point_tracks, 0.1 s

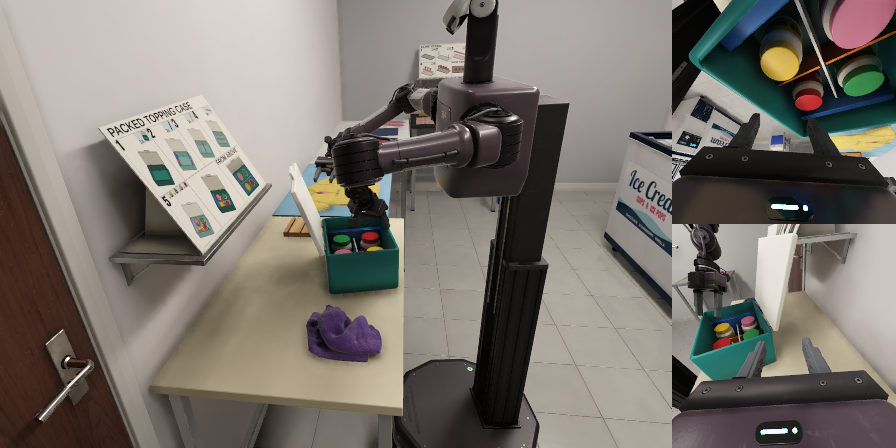R -49 -173 1543, -25 68 -68, -96 -8 28, 52. L 129 -2 1289, 36 52 78, -84 -19 51, 67. Base. Camera 736, -5 -90 -43
0: (330.6, 160.2, 1.625)
1: (331.3, 178.5, 1.533)
2: (313.6, 177.7, 1.553)
10: (364.1, 201.3, 1.196)
11: (363.3, 219.7, 1.312)
12: (387.5, 224.9, 1.267)
base: (0.000, 0.000, 0.000)

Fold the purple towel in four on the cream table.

0: (330.5, 160.2, 1.625)
1: (331.2, 178.6, 1.533)
2: (313.6, 177.8, 1.553)
10: (363.9, 201.3, 1.197)
11: (363.2, 219.7, 1.313)
12: (387.4, 224.9, 1.268)
base: (-0.008, 0.054, -0.022)
